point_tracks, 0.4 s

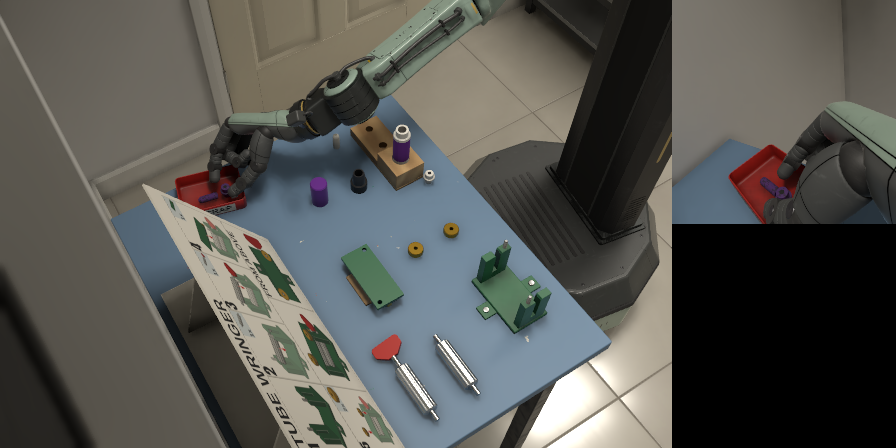R -185 -73 1257, -48 84 27, -73 -55 40, 12, tips 19 34 148, 21 79 150, 8 51 86, -13 48 78. Base. Camera 1036, -4 -56 -83
0: (257.1, 117.6, 1.225)
1: (231.8, 184.9, 1.251)
2: (218.9, 174.9, 1.264)
3: (0.019, 0.034, 0.148)
4: (0.021, 0.079, 0.150)
5: (0.008, 0.051, 0.086)
6: (-0.013, 0.048, 0.078)
base: (0.000, 0.000, 0.000)

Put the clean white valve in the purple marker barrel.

0: (256.6, 114.8, 1.219)
1: (232.0, 183.2, 1.244)
2: (217.3, 171.7, 1.259)
3: (0.019, 0.031, 0.148)
4: (0.020, 0.081, 0.150)
5: (0.008, 0.053, 0.089)
6: (-0.013, 0.048, 0.079)
